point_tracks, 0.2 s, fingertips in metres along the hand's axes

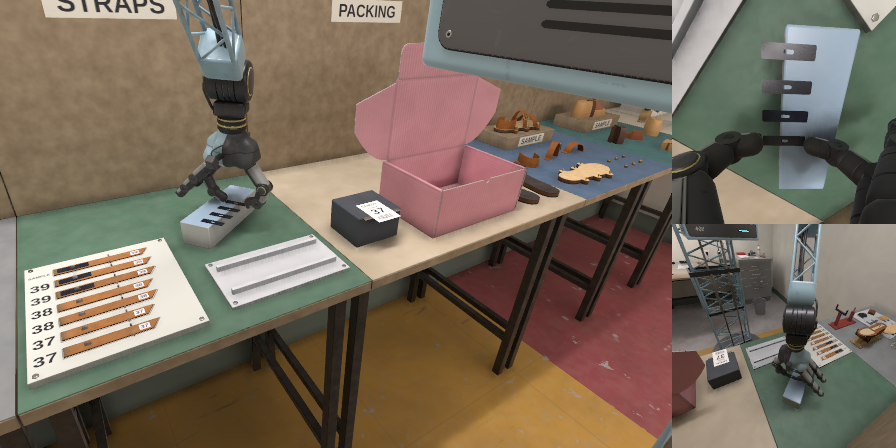R -232 -50 965, -8 85 53, -95 -23 22, 46, tips 0 -36 158, 30 124 157, 0 33 160, -30 124 158. Base. Camera 496, 5 -87 -49
0: (232.6, 153.2, 0.902)
1: (247.8, 204.7, 0.957)
2: (222.3, 198.4, 0.972)
3 thumb: (0.000, -0.036, 0.158)
4 index: (0.030, 0.124, 0.157)
5 middle: (0.000, 0.033, 0.160)
6 ring: (-0.030, 0.124, 0.158)
base: (0.000, 0.000, 0.000)

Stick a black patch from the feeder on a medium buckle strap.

0: (232.5, 153.5, 0.902)
1: (244.5, 204.2, 0.960)
2: (225.6, 199.6, 0.971)
3 thumb: (0.000, -0.032, 0.158)
4 index: (0.030, 0.125, 0.157)
5 middle: (0.000, 0.029, 0.161)
6 ring: (-0.030, 0.125, 0.157)
